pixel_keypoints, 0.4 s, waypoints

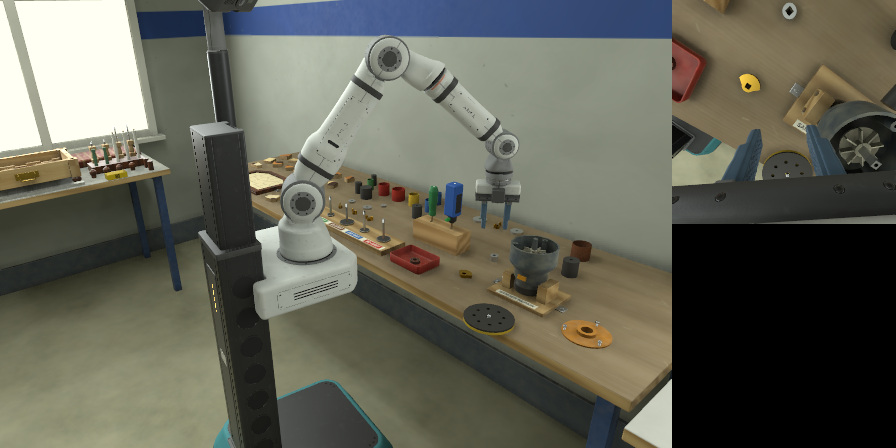R 435 0 1342, 4 92 39, 97 6 -23, 46. Base. Camera 1484, -4 -92 -39

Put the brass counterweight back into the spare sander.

R640468544627530530646523556 B500500500
